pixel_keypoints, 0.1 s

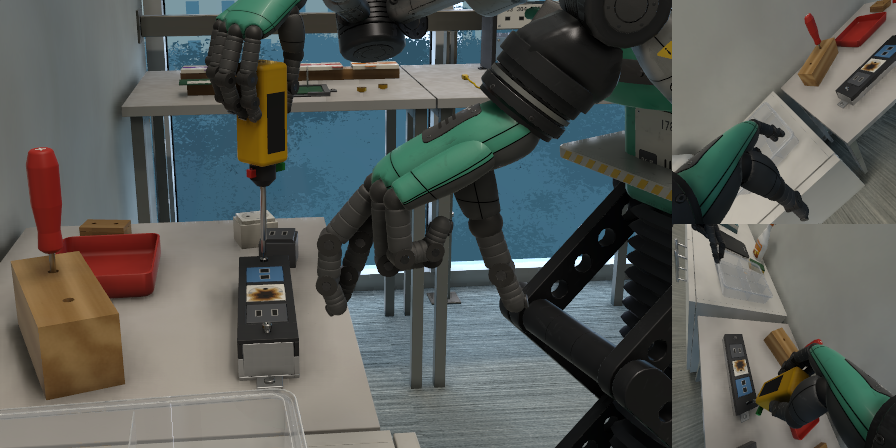R -73 -127 987, -1 95 31, -64 23 -73, 36, tips 15 20 124, 21 71 126, 4 71 126, -12 71 122, -28 67 109. L 60 46 625, 1 95 30, 100 2 -9, 96, tips 15 12 123, 24 -105 125, 6 -106 126, -10 -40 66, -21 -39 60. Base. Camera 394, -1 -95 -30

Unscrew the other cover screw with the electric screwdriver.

R429157502443324497417333508t502540485i499477493m500487496r501493498l500500500 L591339500t500500501i500500500m500500500l500500500 B500500500
